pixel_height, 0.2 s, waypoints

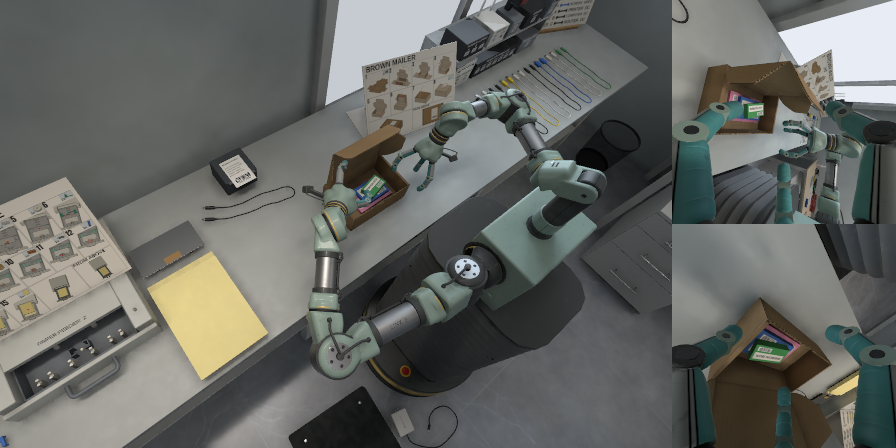R 379 1042 775, -31 92 -26, -53 -39 -75, 104, tips 0 -60 147, 52 30 147, -52 30 147. L 143 911 626, 26 46 85, -24 -82 52, 103, tips 0 60 147, 51 -29 147, -51 -30 146. Base. Camera 1190, 11 87 48, 99 -12 0

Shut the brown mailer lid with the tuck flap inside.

R420162166487518503501t500500500i501500500m500500501 L337190270475477442501t500500500i500500500m500500500 B500501500
